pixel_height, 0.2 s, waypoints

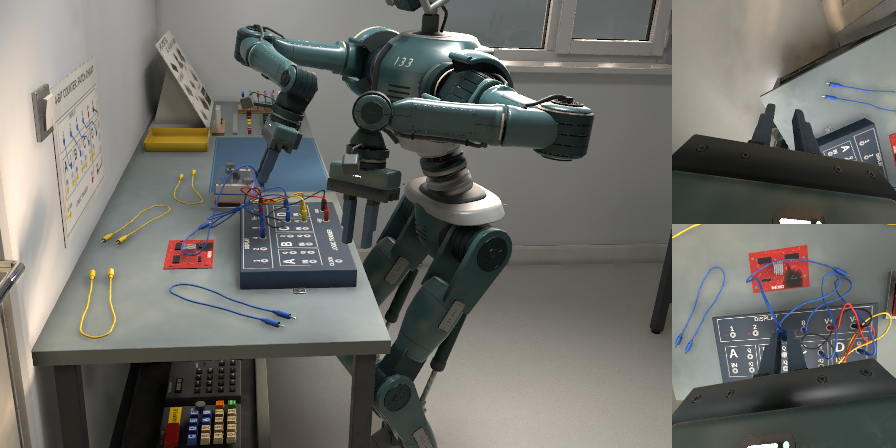R -138 453 1440, -35 93 -8, -25 -1 97, 10. L 51 443 1080, -7 99 -13, -84 1 54, 26. Base. Camera 628, 1 36 93, 100 -4 0

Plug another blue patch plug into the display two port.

R278184163489474527491 L356237185 B500500500
